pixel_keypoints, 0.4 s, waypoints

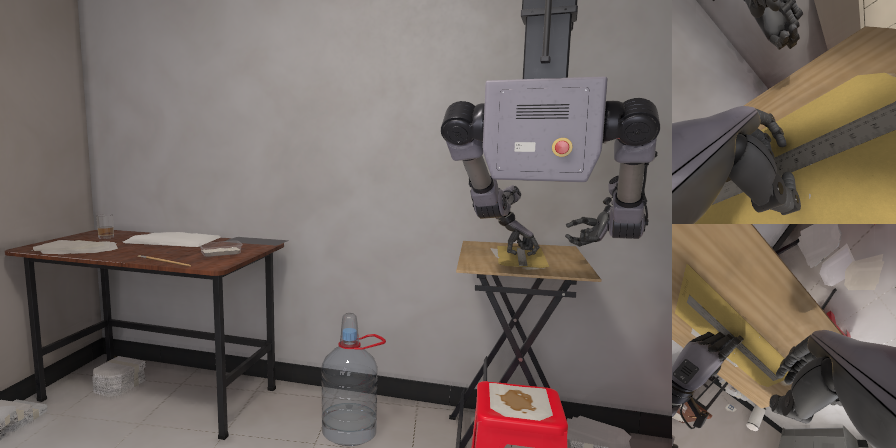R 830 25 1944, -99 3 11, 5 98 17, 24, tips 15 27 124, 22 66 125, 5 66 125, -11 40 66, -27 38 60. L 710 120 2092, -2 99 12, -99 -4 12, 22, tips 16 -21 108, 23 -71 109, 5 -44 74, -11 -40 66, -27 -38 59. Base. Camera 1279, 0 -99 -17

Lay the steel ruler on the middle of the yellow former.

R766507500t500500500i500500500m500500500r500500500l500500500 L677473488670519494681520494t500500500i500500500m500500500r500500499l500500500 B500500500
